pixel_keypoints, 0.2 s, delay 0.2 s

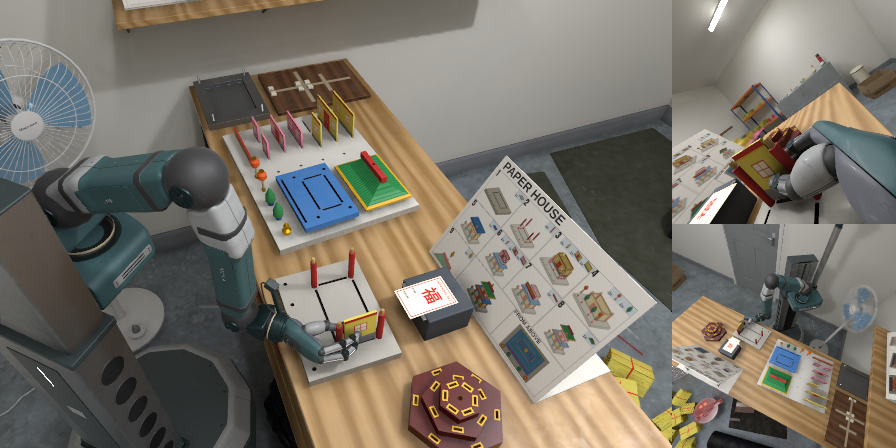R 33 223 985, 94 -14 30, 31 69 -65, 3, tips 15 37 124, 24 54 125, 7 55 125. Base. Camera 928, 1 -70 -72

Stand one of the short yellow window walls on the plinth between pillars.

R458682502514658500516668504t500502500i500499500m500499499
